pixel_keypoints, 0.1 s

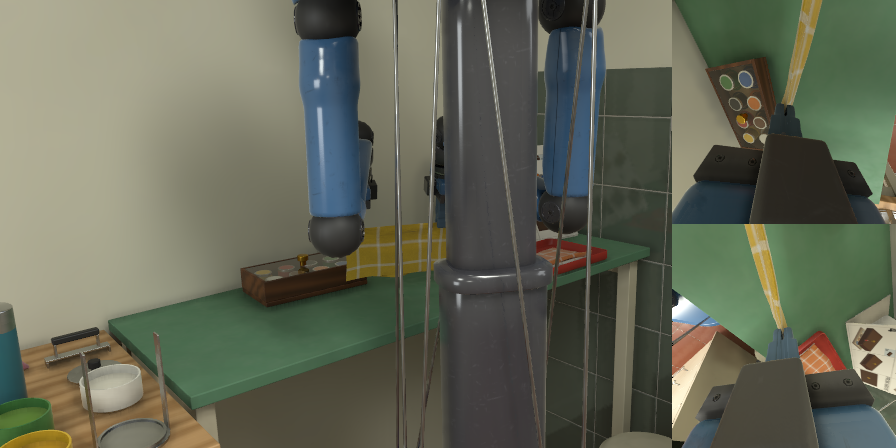R 249 -7 1595, 1 87 50, -15 -49 86, 2. L 46 10 1569, 1 87 50, 15 49 -86, 2. Base. Camera 537, -6 -97 -22

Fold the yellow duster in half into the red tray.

R608425499606497501604492497 L519435499520507501518502497 B517488433
